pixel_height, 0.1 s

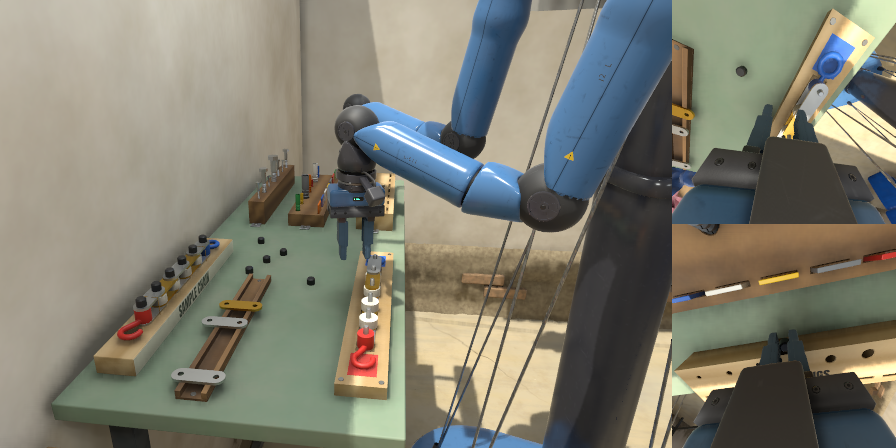R 56 408 1307, 0 100 0, 13 0 99, 15. L 36 372 823, 0 100 0, 99 0 13, 33. Base. Camera 452, 0 36 93, 100 -1 0

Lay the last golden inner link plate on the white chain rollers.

R355183066500500500485 L340252081500481500500 B500500500
